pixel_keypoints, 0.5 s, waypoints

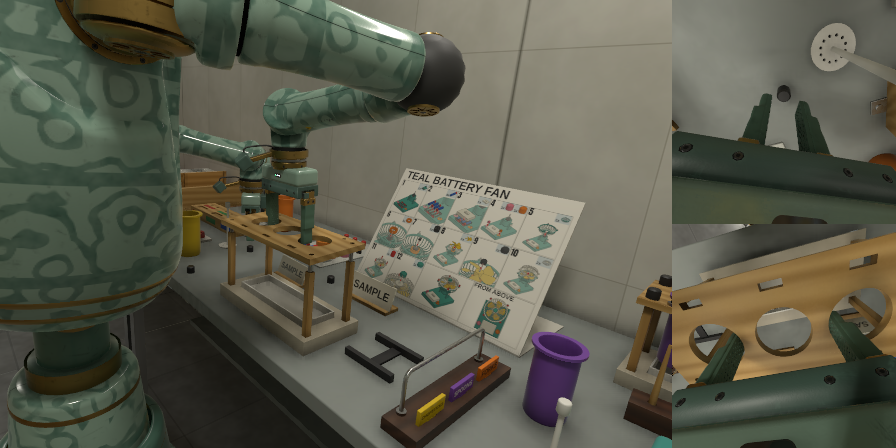R -88 12 785, -3 96 28, -68 -23 70, 93. L -234 28 1144, -7 96 27, -16 -27 95, 29. Base. Camera 395, 7 -96 -26

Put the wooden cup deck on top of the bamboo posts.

R455417505469522507436502498 L415450500 B500500500
